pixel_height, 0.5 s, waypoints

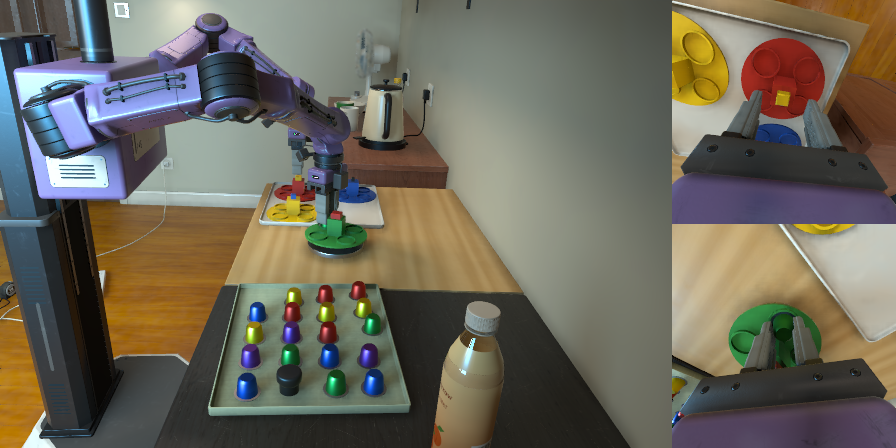R -6 430 1078, 0 100 0, 56 0 83, 26. L -97 403 1393, 0 100 0, 0 0 100, 56. Base. Camera 490, 1 38 92, 100 -3 0

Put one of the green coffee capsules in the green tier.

R326216059501499501516 L297166086500502501500 B500500500
